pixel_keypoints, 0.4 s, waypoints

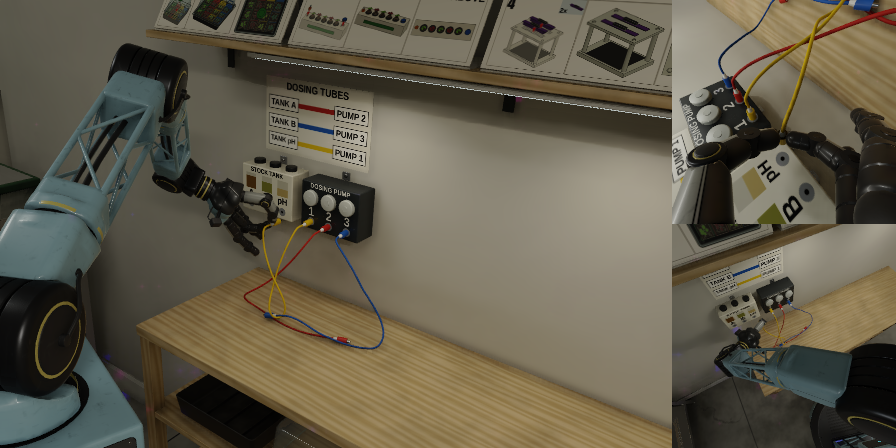R -168 -2 1580, 84 46 30, -53 54 65, 6, tips 0 -17 160, 30 95 176, 0 12 161, -30 95 176. Base. Camera 1632, 5 -93 -37

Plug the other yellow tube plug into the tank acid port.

R394464501436493502434498499t500517488i500500500m500474483r500500499 B500500500
